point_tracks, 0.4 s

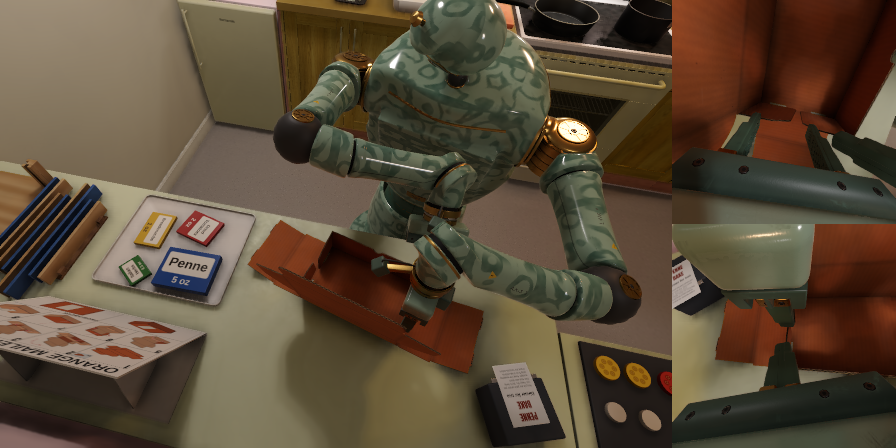R 184 108 699, -15 94 31, -98 -19 9, 0. L 147 166 656, -5 59 80, 45 -71 55, 63. Base. Camera 711, 4 -57 -82
0: (438.1, 220.5, 0.662)
1: (428.9, 276.4, 0.698)
2: (419.2, 274.4, 0.700)
10: (427.8, 280.5, 0.559)
11: (417.9, 291.3, 0.678)
12: (403.9, 327.7, 0.633)
base: (0.000, 0.000, 0.000)

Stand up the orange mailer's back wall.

0: (436.7, 223.9, 0.667)
1: (427.3, 278.9, 0.704)
2: (417.7, 276.9, 0.706)
10: (429.2, 273.1, 0.584)
11: (419.1, 285.5, 0.700)
12: (408.1, 314.2, 0.665)
